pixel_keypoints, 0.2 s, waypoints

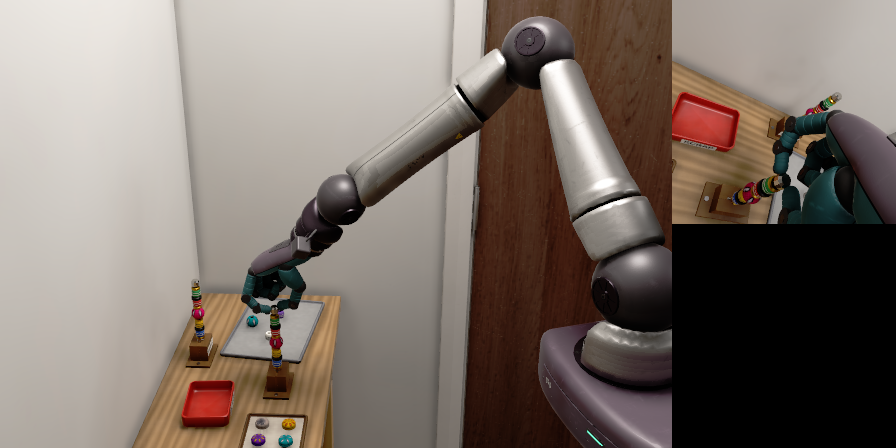R -100 145 1355, 2 91 41, -94 -12 31, 0, tips 9 36 106, 26 55 108, 6 44 76, -10 41 68, -21 40 61. Base. Camera 829, -2 -91 -41

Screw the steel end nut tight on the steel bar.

R434532500t503502500i497498499m500500499r500500499l500500500
